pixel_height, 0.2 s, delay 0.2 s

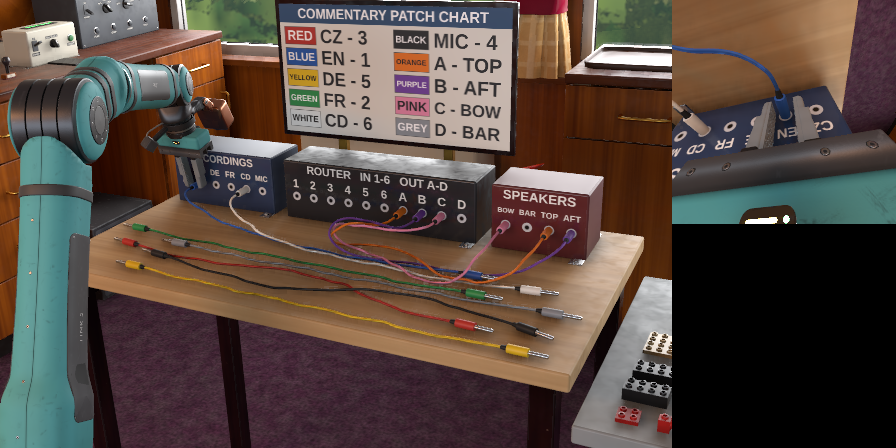R -337 587 1798, 10 98 19, -88 0 48, 24. Camera 648, -2 36 93, 100 5 0

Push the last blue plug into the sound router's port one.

R196171101500515500500
